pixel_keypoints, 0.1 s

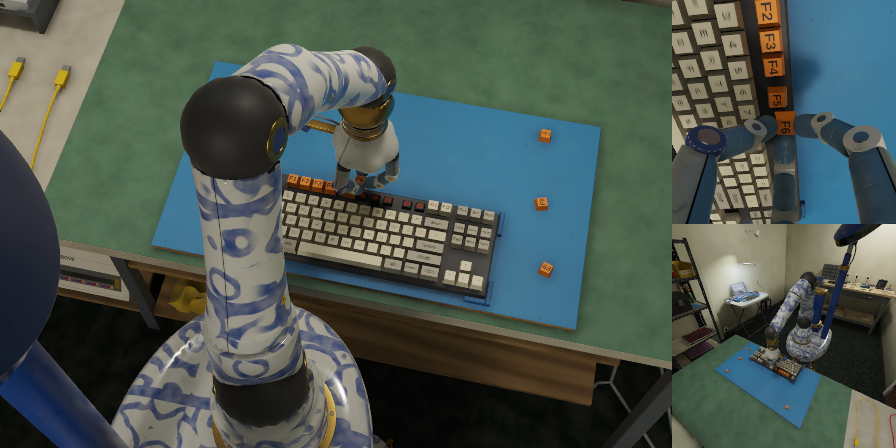R 42 -63 1385, 3 45 89, 74 -61 29, 9, tips 0 -14 146, 14 9 146, -5 4 146. Base. Camera 2132, -3 -46 -89

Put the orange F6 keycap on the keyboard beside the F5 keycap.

R530375502525448502534435501t500502499i496497498m502498499 B500500500
